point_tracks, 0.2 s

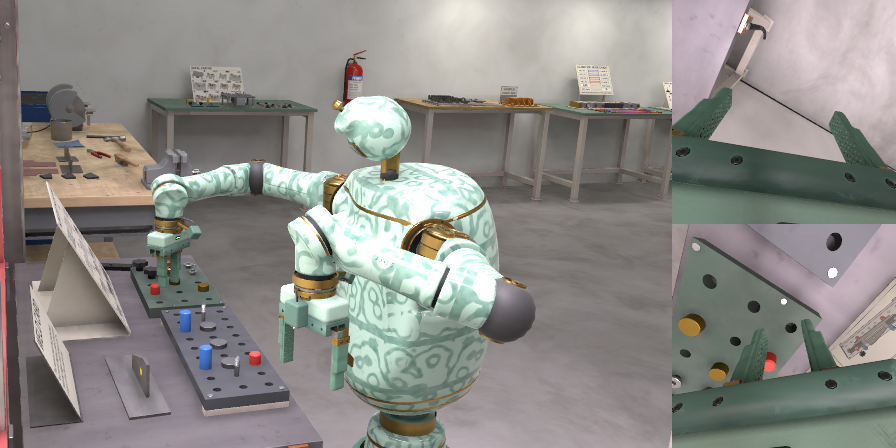R -397 132 1998, -5 97 24, -40 20 -89, 39. L -38 220 1292, -5 97 25, 66 22 -72, 110. Base. Camera 728, 6 -97 -25
0: (168.2, 229.6, 1.969)
1: (174.9, 275.5, 2.024)
2: (160.5, 281.8, 1.972)
10: (313.7, 292.2, 1.262)
11: (338.1, 381.3, 1.245)
12: (283.9, 352.3, 1.339)
base: (0.000, 0.000, 0.000)

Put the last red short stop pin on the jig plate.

0: (158.6, 227.7, 2.013)
1: (165.2, 272.4, 2.069)
2: (150.7, 278.6, 2.017)
10: (313.6, 292.2, 1.262)
11: (338.0, 381.3, 1.245)
12: (283.9, 352.3, 1.339)
